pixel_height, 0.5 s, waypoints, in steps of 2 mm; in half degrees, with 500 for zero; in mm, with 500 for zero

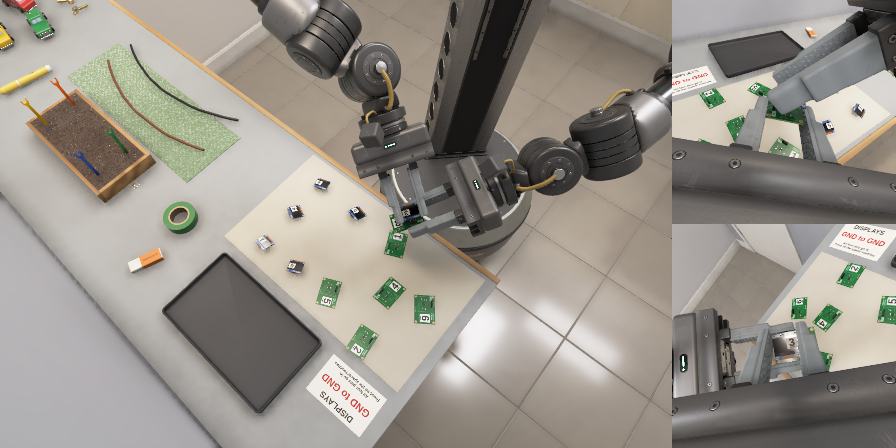R 88 578 311, 29 64 -71, -95 24 -18, 26. L 97 610 313, -90 38 -20, -17 11 98, 34. Camera 1556, -4 89 45, 100 4 0

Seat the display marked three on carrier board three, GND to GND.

R410214484501500500474 L412217474500500500466
